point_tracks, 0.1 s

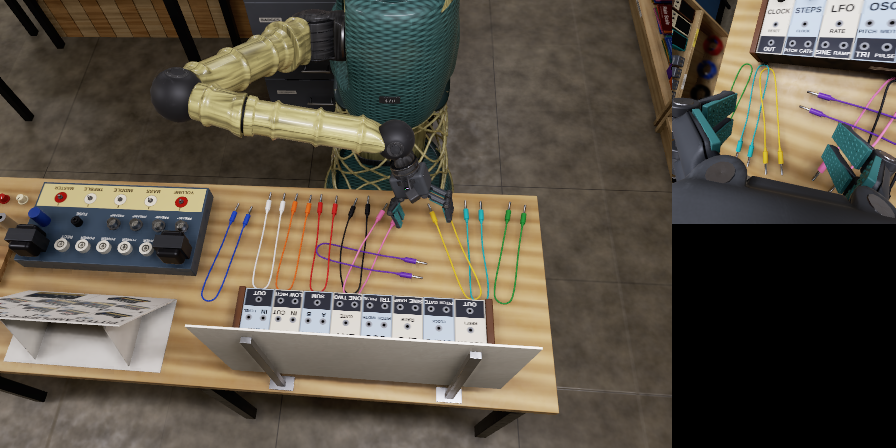R 215 -13 1288, 38 74 56, -88 11 45, 112. Base. Camera 2160, -7 -46 -88
0: (409.2, 178.8, 1.221)
1: (451.0, 214.5, 1.258)
2: (398.6, 220.9, 1.318)
base: (0.000, 0.000, 0.000)

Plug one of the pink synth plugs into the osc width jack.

0: (399.6, 177.8, 1.245)
1: (434.6, 214.3, 1.301)
2: (383.6, 211.0, 1.356)
